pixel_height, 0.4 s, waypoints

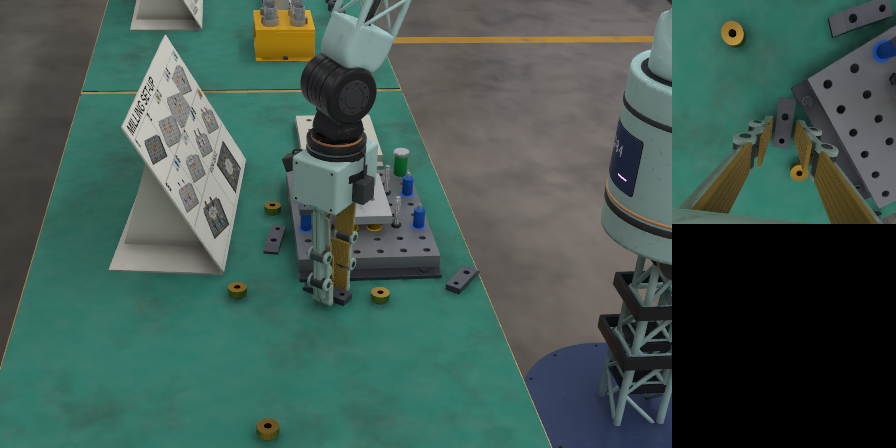R 24 885 1329, 1 100 1, 54 -1 84, 37. Camera 904, 2 50 86, 100 -3 0

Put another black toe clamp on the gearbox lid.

R331282017500500501500
